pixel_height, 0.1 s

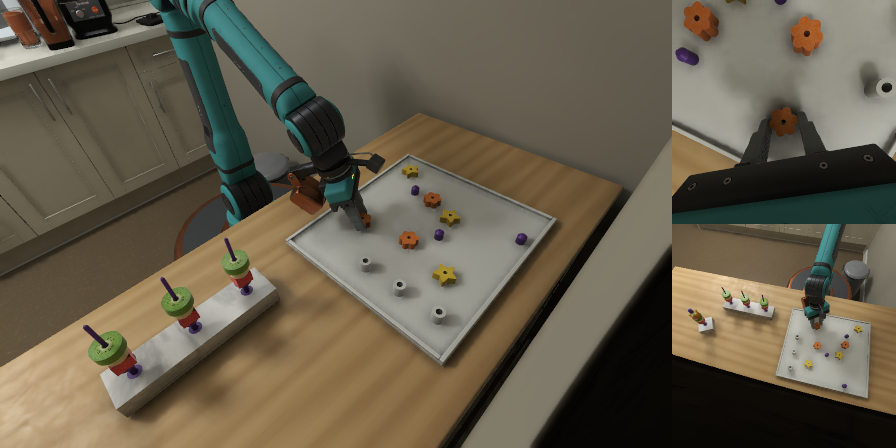R 20 515 547, 34 94 -5, -14 0 -99, 37. Camera 540, -4 70 72, 100 6 0

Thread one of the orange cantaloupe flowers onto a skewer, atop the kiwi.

R360217025500500500497
